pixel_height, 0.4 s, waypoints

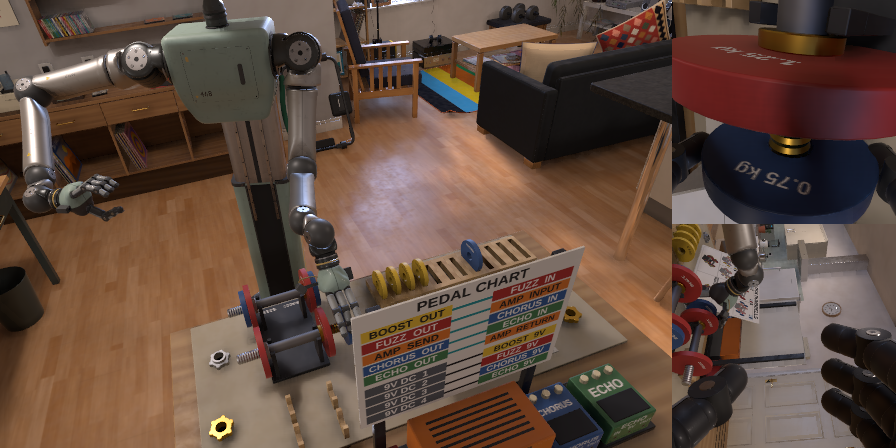R -642 611 1016, 98 -4 -19, -4 -100 1, 45, tips 0 -32 145, 23 31 146, 0 31 146, -23 31 147. L -48 877 784, 21 81 -55, -28 59 76, 92, tips 0 59 145, 23 -78 145, 0 -51 147, -23 -79 145. Base. Camera 980, -5 59 81, 100 8 0

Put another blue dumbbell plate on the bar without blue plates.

R112199370500500500501t500500500i500500500m500500500 L331325106500500500485t500469499i500500500m500543492r500500500 B500500500
